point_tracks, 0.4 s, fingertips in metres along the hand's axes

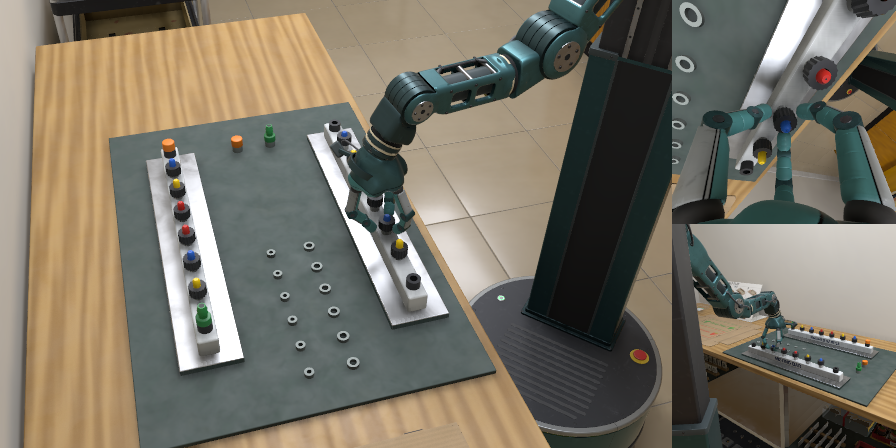R 86 -7 1316, 16 71 68, 95 -31 9, 35, tips 0 -26 152, 22 13 152, -22 13 153. Base. Camera 1804, 0 -75 -66
0: (376.0, 166.5, 1.234)
1: (369.9, 223.9, 1.314)
2: (399.6, 214.2, 1.319)
3 thumb: (0.000, -0.026, 0.152)
4 index: (0.022, 0.013, 0.152)
5 middle: (-0.022, 0.013, 0.153)
base: (0.000, 0.000, 0.000)

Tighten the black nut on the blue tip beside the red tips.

0: (376.2, 166.2, 1.235)
1: (376.4, 221.6, 1.315)
2: (393.8, 216.6, 1.317)
3 thumb: (0.000, -0.019, 0.152)
4 index: (0.016, 0.010, 0.152)
5 middle: (-0.015, 0.008, 0.153)
